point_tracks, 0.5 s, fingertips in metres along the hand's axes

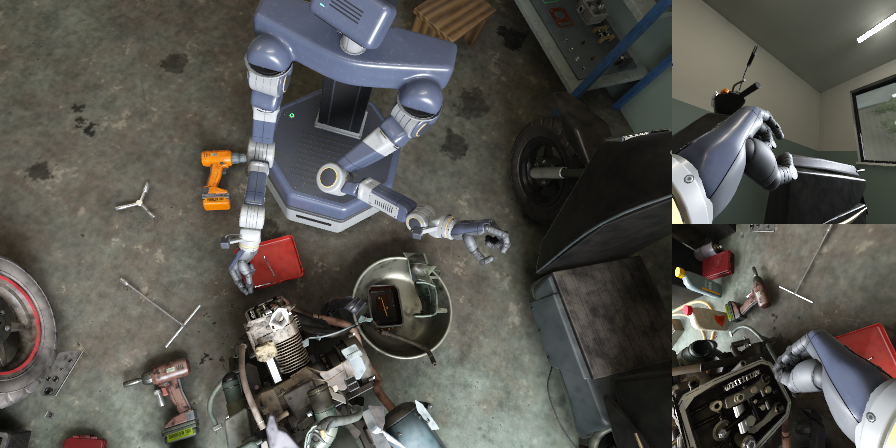R -264 199 1330, 34 93 13, -77 20 60, 0, tips 15 43 124, 24 52 126, 7 51 125, -10 41 61, -21 40 55. L 399 82 1060, 57 77 -28, -50 59 63, 12, tips 18 -28 106, 17 -66 108, 6 -43 74, -10 -40 66, -22 -39 60. Base. Camera 1641, 11 -37 -92
0: (233.5, 252.0, 1.315)
1: (250.3, 288.0, 1.324)
2: (246.0, 288.8, 1.336)
3 thumb: (0.015, 0.043, 0.124)
4 index: (0.024, 0.052, 0.126)
5 middle: (0.007, 0.051, 0.125)
6 ring: (-0.010, 0.041, 0.061)
7 little: (-0.021, 0.040, 0.055)
10: (467.3, 218.8, 1.093)
11: (494.9, 260.5, 1.070)
12: (504.7, 253.3, 1.050)
13 thumb: (0.018, -0.028, 0.106)
14 index: (0.017, -0.066, 0.108)
15 middle: (0.006, -0.043, 0.074)
16 ring: (-0.010, -0.040, 0.066)
17 little: (-0.022, -0.039, 0.060)
base: (0.000, 0.000, 0.000)

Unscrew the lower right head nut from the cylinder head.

0: (234.0, 253.5, 1.314)
1: (249.1, 290.3, 1.322)
2: (248.4, 289.1, 1.341)
3 thumb: (0.015, 0.047, 0.123)
4 index: (0.023, 0.050, 0.125)
5 middle: (0.006, 0.050, 0.124)
7 little: (-0.021, 0.039, 0.055)
10: (467.3, 218.7, 1.093)
11: (494.8, 260.5, 1.070)
12: (504.8, 253.1, 1.050)
13 thumb: (0.018, -0.027, 0.106)
14 index: (0.017, -0.067, 0.108)
15 middle: (0.006, -0.044, 0.073)
